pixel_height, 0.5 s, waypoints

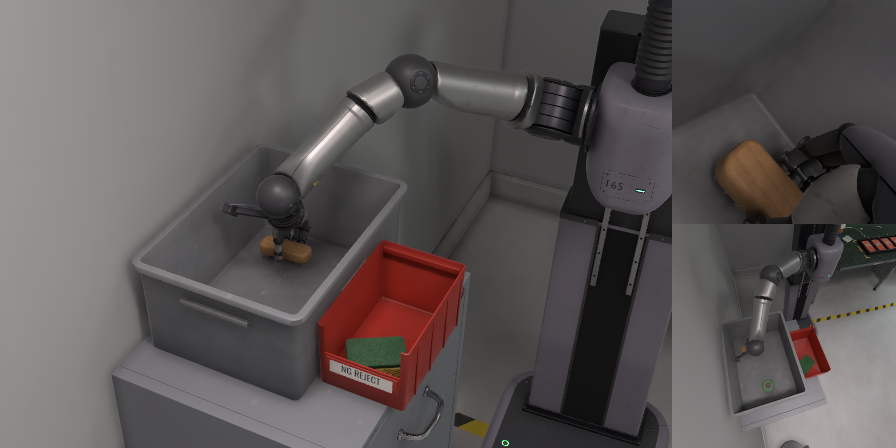R -90 1076 1383, -10 100 -2, 31 5 95, 31, tips 14 16 104, 18 60 105, 3 60 105, -10 59 103. Camera 1105, 0 59 80, 100 0 0

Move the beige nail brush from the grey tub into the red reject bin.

R285235059500499500485t500519495i500489497m500495498r500496499
